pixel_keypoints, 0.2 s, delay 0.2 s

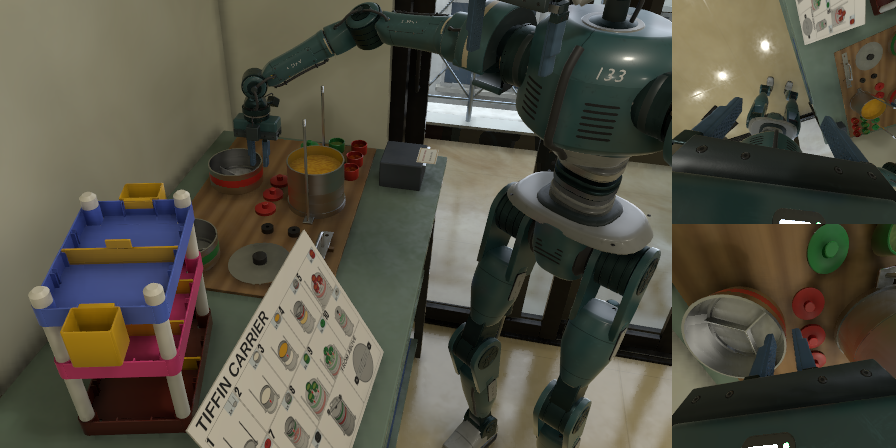R -197 -163 1622, -1 84 54, 98 12 -16, 24. L 238 -235 865, 1 80 60, -66 -44 61, 110. Base. Camera 916, -1 -80 -60

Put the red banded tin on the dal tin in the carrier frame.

R421347505415409505431412505 L685124500 B500500500
